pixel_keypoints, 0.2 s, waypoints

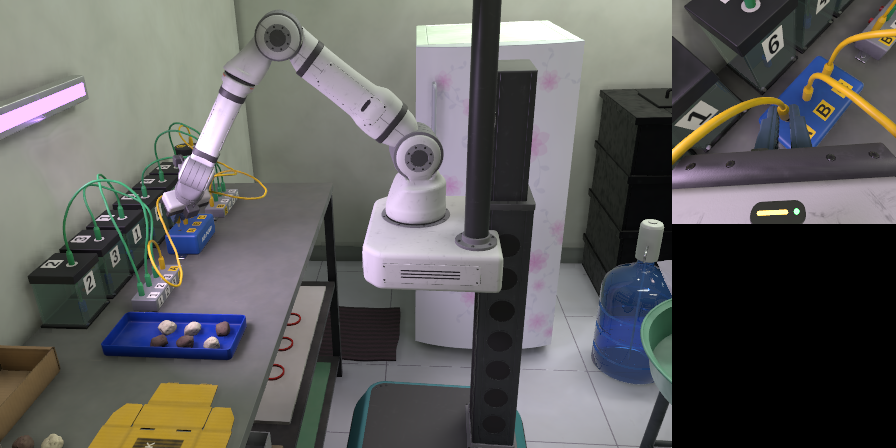R -415 -20 1600, -40 44 80, 79 -28 55, 11. Base. Camera 1518, -5 -91 -41

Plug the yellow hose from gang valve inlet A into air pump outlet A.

R352458502340492505347489501 B500500500
